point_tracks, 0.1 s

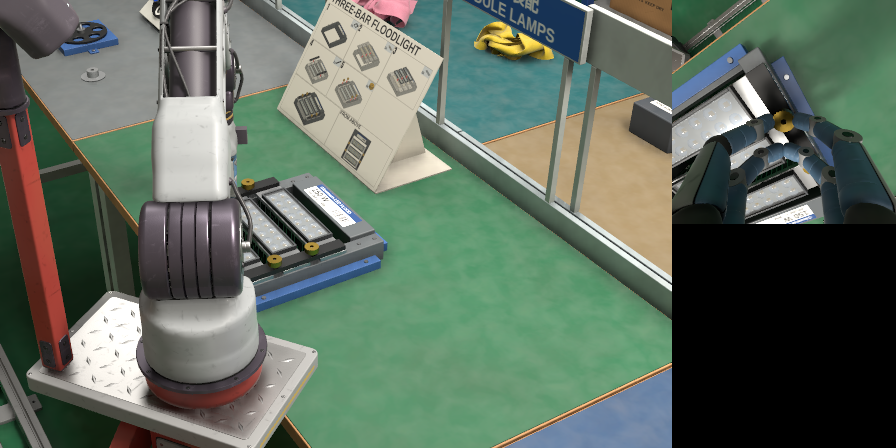R -215 -64 1971, 0 83 56, -4 -56 83, 17, tips 18 -17 147, 18 17 146, -18 5 143, -18 -6 143. Base. Camera 1128, 0 -83 -56
0: (217.4, 134.1, 1.904)
1: (220.9, 194.8, 1.956)
2: (222.0, 184.3, 1.987)
3: (0.018, -0.017, 0.147)
4: (0.018, 0.017, 0.146)
5: (-0.018, 0.005, 0.143)
6: (-0.018, -0.006, 0.143)
base: (0.000, 0.000, 0.000)

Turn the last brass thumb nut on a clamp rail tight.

0: (215.2, 136.6, 1.896)
1: (215.9, 195.0, 1.955)
2: (222.8, 189.4, 1.971)
3: (0.019, 0.000, 0.139)
4: (0.018, -0.006, 0.136)
5: (-0.018, -0.009, 0.136)
6: (-0.018, 0.007, 0.136)
